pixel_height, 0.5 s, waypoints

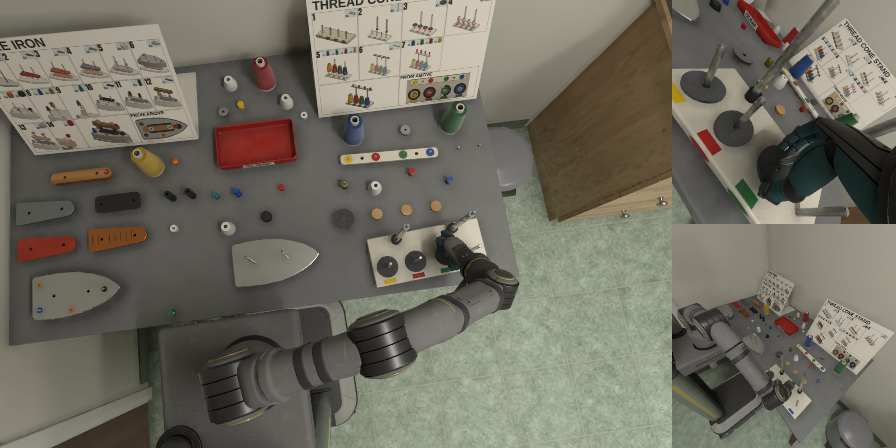R 263 1048 138, 0 100 0, -36 0 93, 45, tips 12 9 105, 17 67 105, 3 67 105. Base. Camera 1095, 0 98 20, 100 0 0

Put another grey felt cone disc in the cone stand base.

R443254030500500501503t500499500i500502500m500502500 B500500500
